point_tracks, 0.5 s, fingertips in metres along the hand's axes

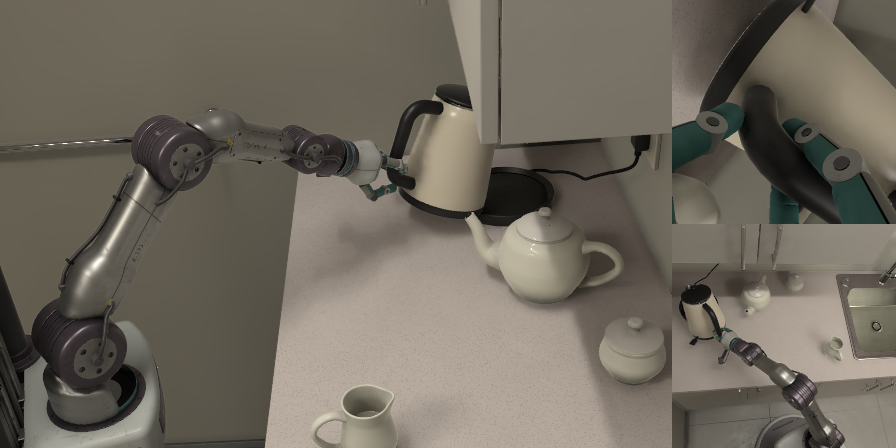R 107 -93 1561, 70 10 70, 33 -92 -20, 14, tips 0 -31 121, 4 2 126, -5 3 125. Camera 913, -9 -84 -54
0: (348.6, 158.9, 1.477)
1: (393.5, 178.6, 1.564)
2: (400.4, 160.0, 1.557)
3 thumb: (0.000, -0.031, 0.121)
4 index: (0.004, 0.002, 0.126)
5 middle: (-0.005, 0.003, 0.125)

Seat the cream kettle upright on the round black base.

0: (337.5, 159.0, 1.474)
1: (382.5, 177.8, 1.562)
2: (388.8, 160.1, 1.556)
3 thumb: (0.000, -0.021, 0.119)
4 index: (-0.008, -0.005, 0.119)
5 middle: (0.007, -0.004, 0.118)
